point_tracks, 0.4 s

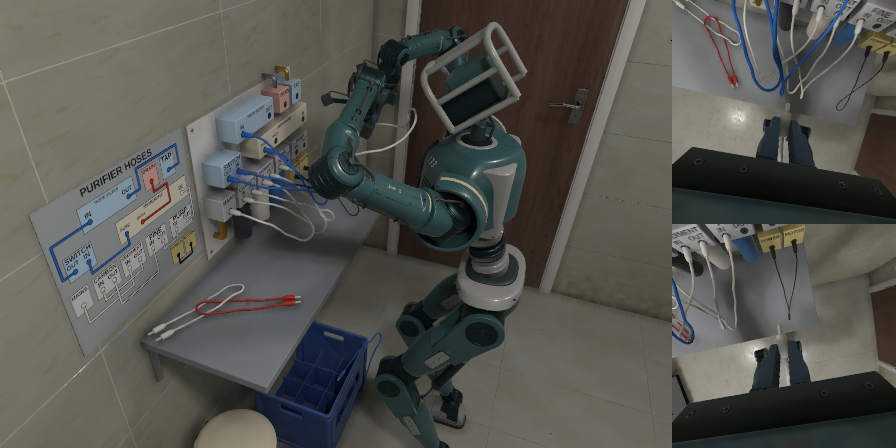R 108 -299 1464, -23 74 63, 39 -53 76, 13. L 22 -174 1279, -27 73 63, 38 -52 77, 13. Base. Camera 1763, 1 -83 -56
0: (383.9, 83.3, 1.388)
1: (369.9, 122.9, 1.452)
2: (373.6, 118.8, 1.476)
10: (357.5, 114.1, 1.204)
11: (346.1, 152.2, 1.292)
12: (341.4, 157.6, 1.267)
base: (0.000, 0.000, 0.000)

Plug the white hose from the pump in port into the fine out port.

0: (372.1, 96.0, 1.433)
1: (356.1, 131.5, 1.501)
2: (358.2, 128.9, 1.517)
10: (367.2, 130.4, 1.224)
11: (346.7, 162.3, 1.312)
12: (343.5, 165.5, 1.297)
